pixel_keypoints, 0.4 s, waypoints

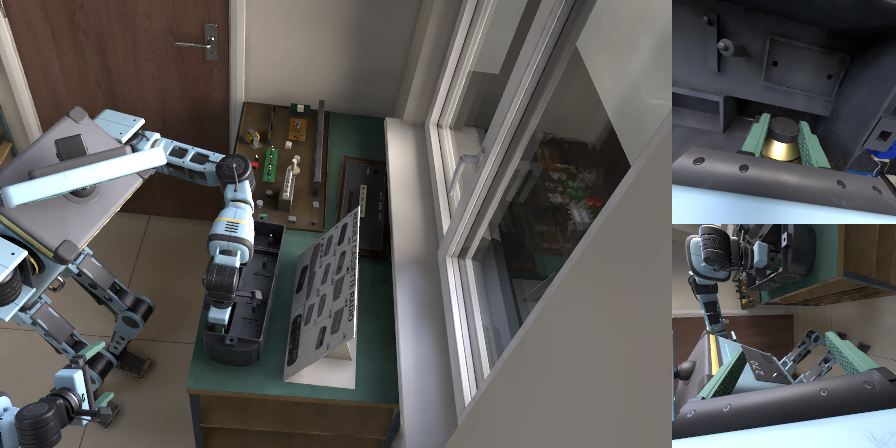R -504 318 1280, 18 -25 95, 6 97 24, 110. L -305 267 1586, -15 65 75, -11 74 -66, 39. Base. Camera 1461, 13 -65 -75

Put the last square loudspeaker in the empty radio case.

R233762500 L386613504383661506388637502 B500500500
